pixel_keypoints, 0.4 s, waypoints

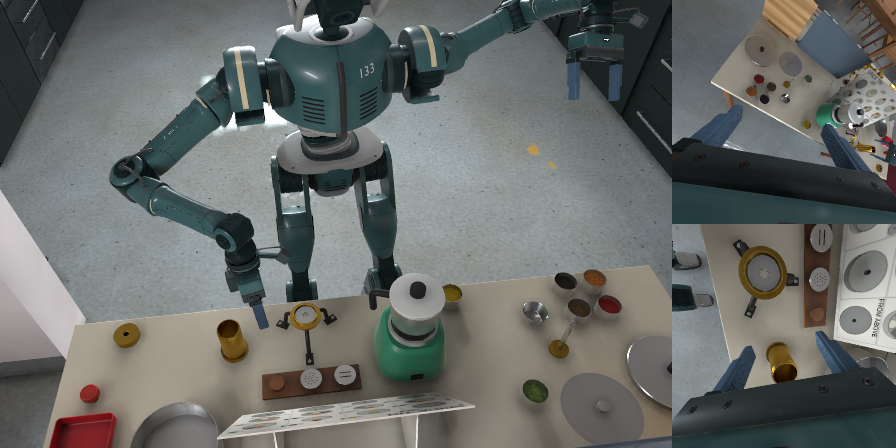R -167 185 1154, 16 81 57, 27 52 -81, 85. L 545 -273 1116, 3 99 13, -91 8 -42, 110. Base. Camera 1107, -2 -69 -73

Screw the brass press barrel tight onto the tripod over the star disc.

R389577483384619478420647512 L757218500 B500500500
